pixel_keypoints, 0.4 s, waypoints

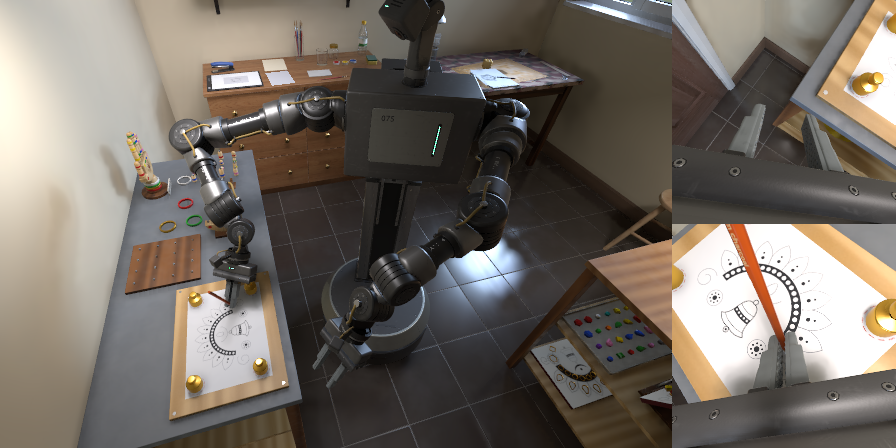R -302 226 967, -18 98 9, -97 -19 18, 5. L -25 341 771, -48 83 30, -62 -56 56, 42. Base. Camera 883, 1 -71 -70

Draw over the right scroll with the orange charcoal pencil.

R401555504397616504391614503 L514663500 B500500500
